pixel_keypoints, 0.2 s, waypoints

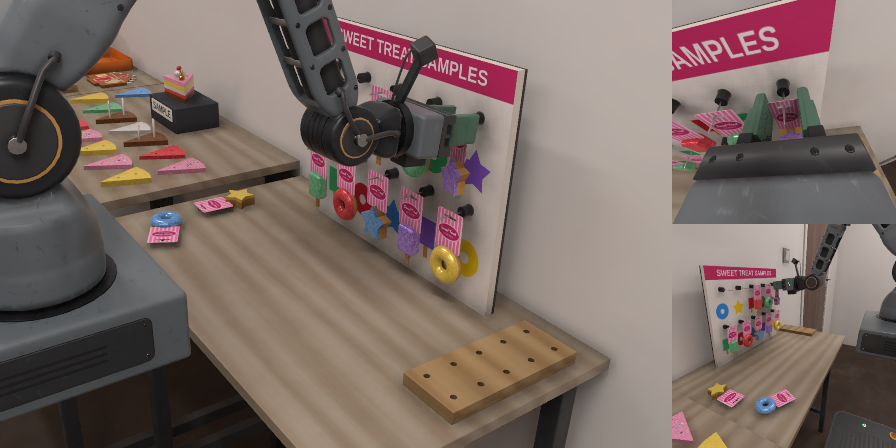R 158 -130 948, 82 -12 56, 56 37 -74, 33. Camera 571, 3 -90 -43

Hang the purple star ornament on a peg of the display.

R548357500598339511641364489
